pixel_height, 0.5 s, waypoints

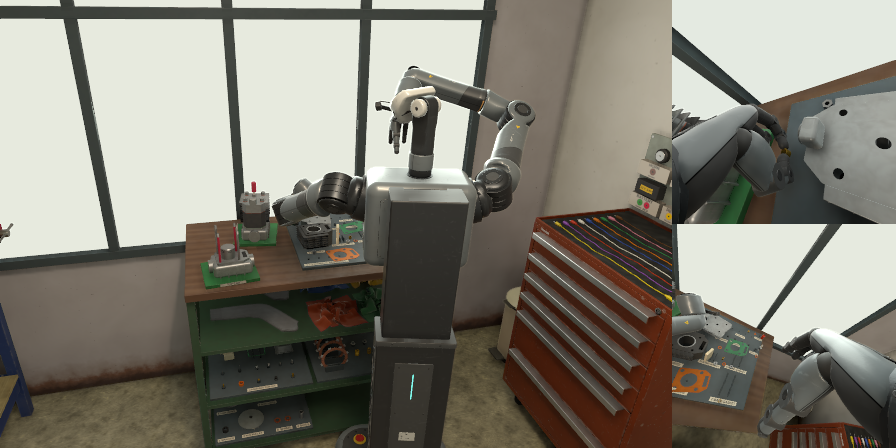R 211 491 1672, 0 100 0, 3 0 100, 96, tips 17 -13 122, 29 106 123, 6 107 125, -18 107 121. L -176 929 1951, 1 100 0, 73 0 -68, 0, tips 17 -34 107, 25 -56 109, 6 -44 65, -13 -41 58. Camera 957, 1 43 90, 100 -2 0

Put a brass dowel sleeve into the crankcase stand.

R394144466 L289201134500500500500t501495498i500506497m500499498r500499499
